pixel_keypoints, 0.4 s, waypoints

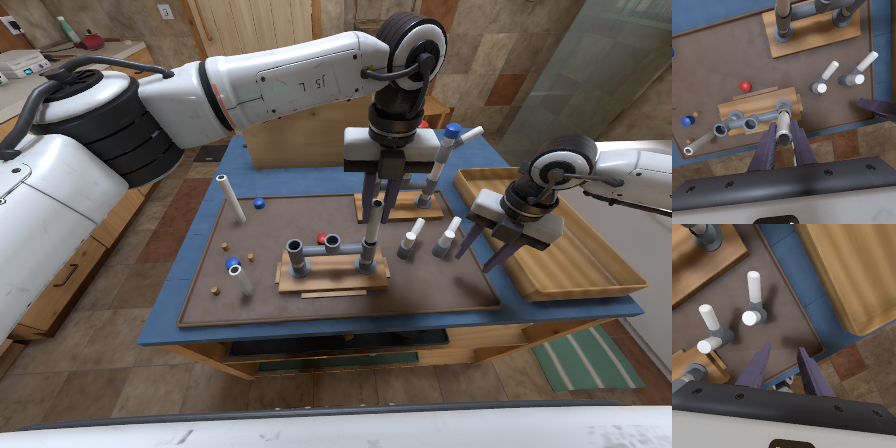R 313 80 509, 0 64 77, 81 45 -38, 49. L 76 -17 437, 0 65 76, 100 2 -2, 24. Base. Head -2 50. Camera 544, 0 -64 -77

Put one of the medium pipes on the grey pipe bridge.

R666501501620540501652563501 L547416530542490525532490522 B500500500
